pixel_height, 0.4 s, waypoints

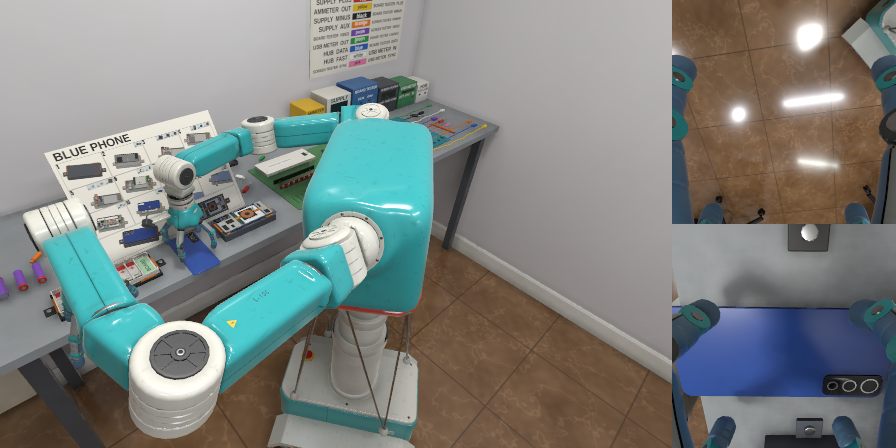R -342 694 778, 0 100 0, 4 0 100, 103, tips 0 -58 123, 58 0 123, 0 58 123, -58 0 123. L -361 574 425, 0 100 0, 19 0 98, 126, tips 0 73 123, 73 0 123, 0 -73 123, -73 0 123. Base. Camera 729, 3 62 79, 100 -6 0

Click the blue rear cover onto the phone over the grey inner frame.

R191247014500501501499t500500500i500500500m500500500r500500500 L107323156 B500500500
